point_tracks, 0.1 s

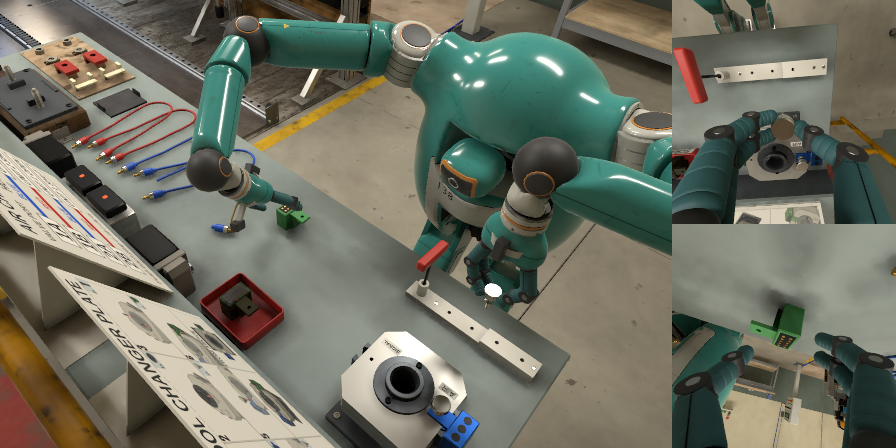R -119 -42 1047, 40 20 90, -89 -13 43, 67, tips 0 -43 145, 12 42 147, -12 42 147. L 237 100 754, -3 70 71, 64 56 -53, 16, tips 0 18 145, 12 -15 147, -12 -15 146. Base. Camera 803, 4 -70 -72
0: (245.7, 187.7, 0.939)
1: (295.8, 205.5, 1.028)
2: (260.4, 200.6, 1.065)
3: (0.000, -0.043, 0.145)
4: (0.012, 0.042, 0.147)
5: (-0.012, 0.042, 0.147)
10: (515.9, 234.4, 0.669)
11: (502.9, 297.1, 0.744)
12: (483.6, 282.1, 0.763)
13: (0.000, 0.018, 0.145)
14: (0.012, -0.015, 0.147)
15: (-0.012, -0.015, 0.146)
base: (0.000, 0.000, 0.000)

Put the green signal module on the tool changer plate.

0: (249.2, 180.7, 0.938)
1: (297.5, 200.7, 1.029)
2: (260.0, 200.9, 1.061)
10: (516.0, 234.1, 0.668)
11: (498.8, 293.7, 0.748)
12: (487.6, 284.9, 0.759)
13: (0.000, -0.005, 0.134)
14: (0.012, 0.005, 0.138)
15: (-0.012, 0.001, 0.139)
